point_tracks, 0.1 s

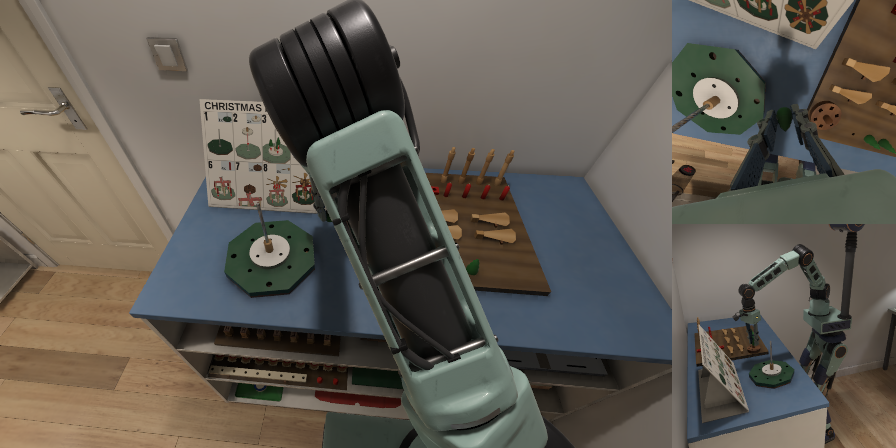R -16 -35 753, 4 72 69, 88 -35 31, 26. Base. Head 5 48. Camera 681, 0 -67 -74
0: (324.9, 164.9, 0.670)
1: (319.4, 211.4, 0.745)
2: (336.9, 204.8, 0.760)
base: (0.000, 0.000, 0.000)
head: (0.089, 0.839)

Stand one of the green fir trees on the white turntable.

0: (301.1, 166.9, 0.678)
1: (302.6, 210.6, 0.758)
2: (310.5, 208.4, 0.763)
head: (0.089, 0.837)
